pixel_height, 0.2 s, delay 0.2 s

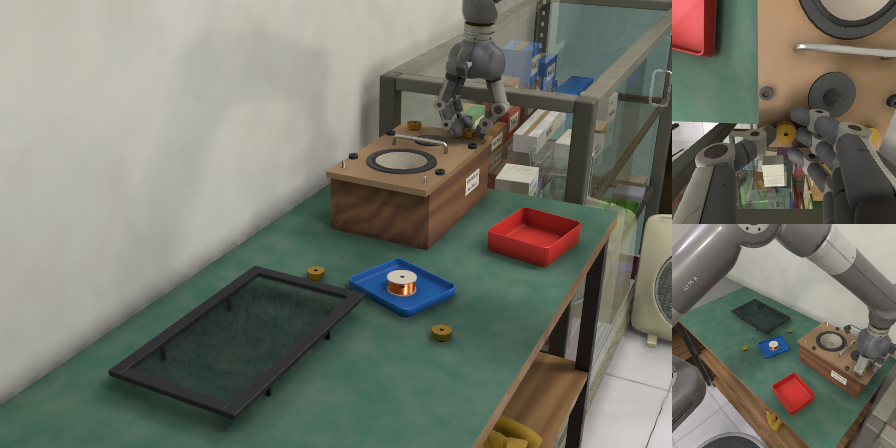R 265 534 1659, -3 100 2, -88 -3 48, 25, tips 0 -22 175, 30 17 176, 0 26 179, -30 17 176. Base. Camera 683, 0 41 91, 100 1 0

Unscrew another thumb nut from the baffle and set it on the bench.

R469124149500401501485t500510496i500500500m500489497r500500500 B500500500
